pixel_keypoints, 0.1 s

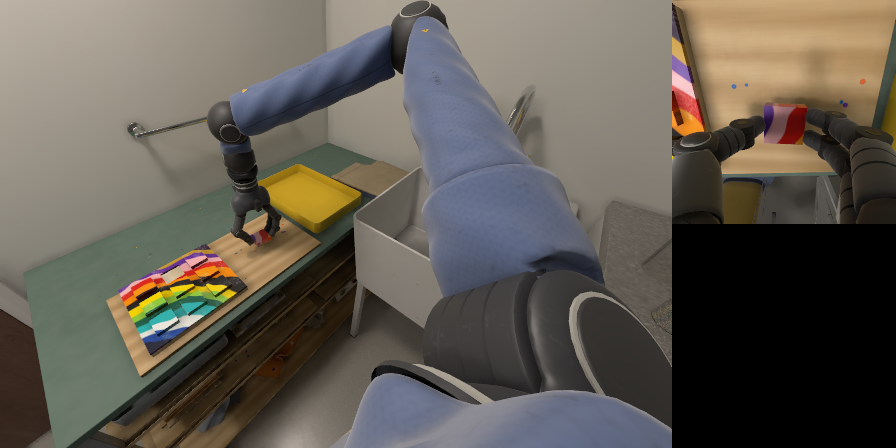R -245 34 800, -1 76 65, 74 -44 52, 45, tips 0 -34 176, 15 34 178, -15 34 178. Head -42 40. Camera 616, 0 -76 -65

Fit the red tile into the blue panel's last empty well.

R396470463399520477415513457t500510498i500492498m500493498
